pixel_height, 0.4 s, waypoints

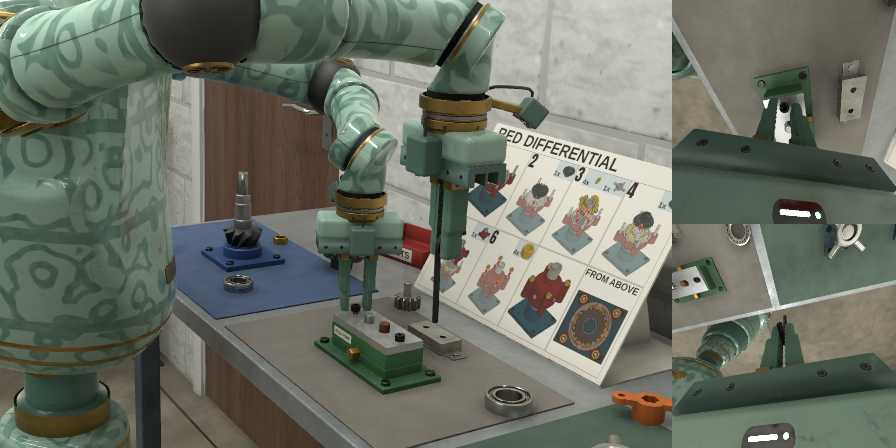R 120 291 959, 0 100 1, 51 0 -86, 5. L 42 470 1274, -1 100 0, 100 1 10, 19. Base. Camera 540, 1 27 96, 100 -3 0

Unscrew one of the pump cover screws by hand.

R445244249500500500495 L354299071500499500489 B500500500
